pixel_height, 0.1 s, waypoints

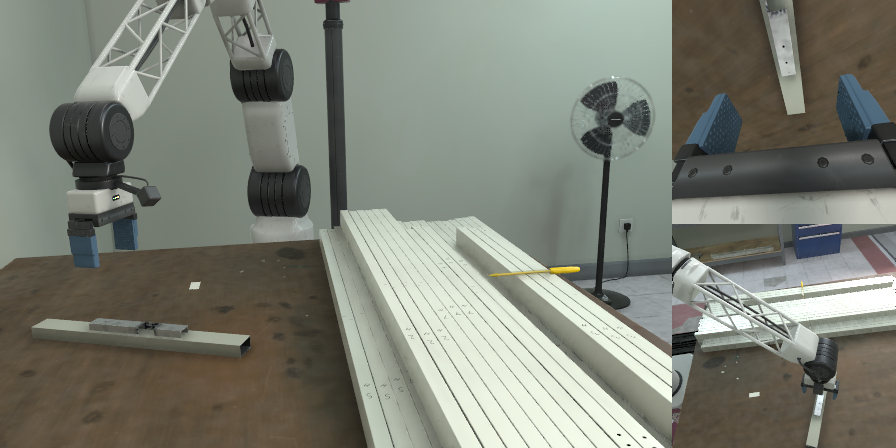R -374 257 967, 0 100 0, -26 0 -96, 94. Camera 411, -1 23 97, 100 3 0

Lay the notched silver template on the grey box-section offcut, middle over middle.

done
